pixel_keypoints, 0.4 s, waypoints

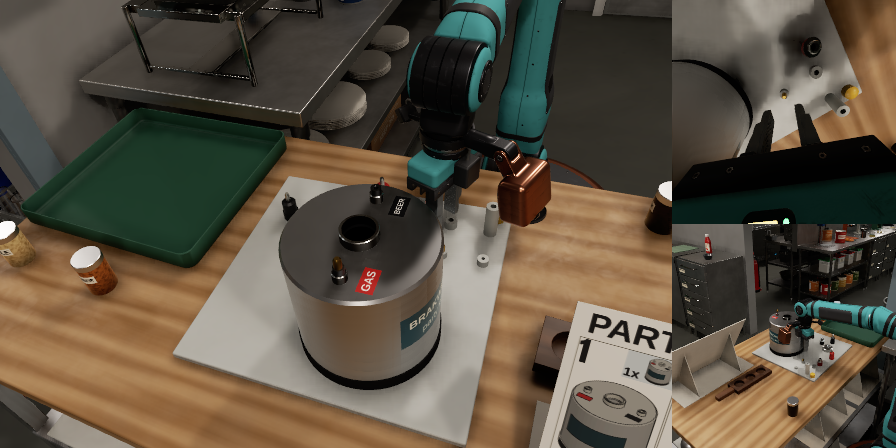R 159 -18 770, 11 71 70, 69 -56 46, 30. Base. Camera 652, -11 -71 -70

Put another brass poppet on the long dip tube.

R607443570595543563614515562
